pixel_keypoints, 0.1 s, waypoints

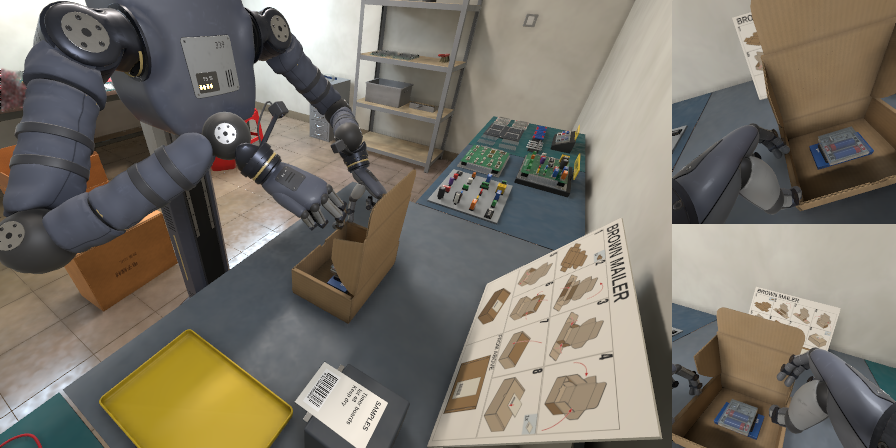R -18 -14 600, 32 56 76, 81 25 -53, 35, tips 15 22 125, 24 72 125, 6 71 125, -10 40 66, -21 39 59. L 70 -6 824, -25 93 27, -89 -33 31, 50, tips 16 -14 124, 24 -79 125, 6 -79 125, -10 -40 66, -22 -39 60. Base. Camera 557, 5 -81 -58

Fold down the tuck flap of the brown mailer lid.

R496358491496447463518454469t500500500i499499500m500500500r500500500l500500500 L538433508512491510538507508t493501500i500499501m500501501r500500500l500500500 B500500500
